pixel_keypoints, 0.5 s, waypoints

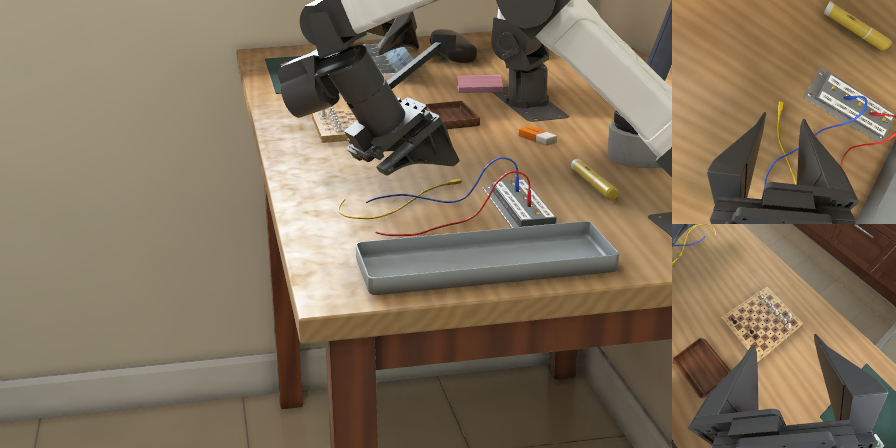R 39 -293 1797, -40 87 -28, -89 -31 33, 75. L 141 -94 1478, 49 70 51, 44 30 -84, 46. Camera 1336, -4 -92 -38

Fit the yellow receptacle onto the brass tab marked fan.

R552141500 L563296501618404504596389498
